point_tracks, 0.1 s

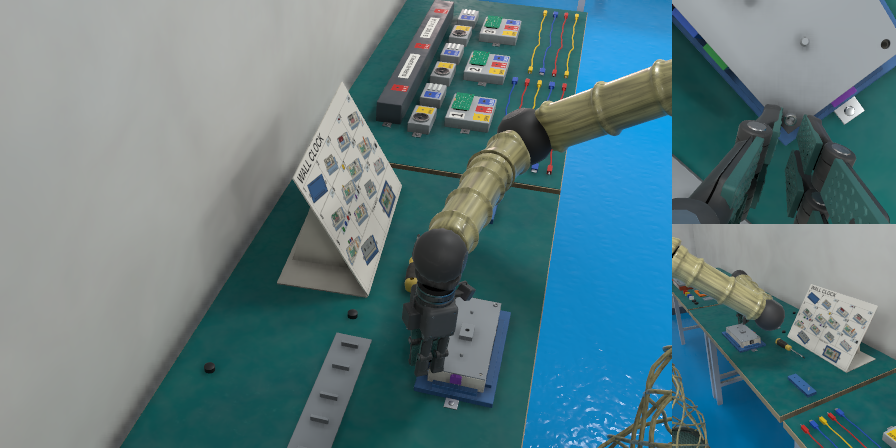R 158 237 1460, -3 81 58, 30 56 -77, 16. Base. Camera 1105, 0 -81 -58
0: (432.3, 307.0, 1.390)
1: (421.8, 351.9, 1.474)
2: (429.5, 365.9, 1.446)
base: (0.000, 0.000, 0.000)

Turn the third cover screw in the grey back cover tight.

0: (434.1, 308.6, 1.386)
1: (420.3, 356.2, 1.464)
2: (436.0, 366.6, 1.443)
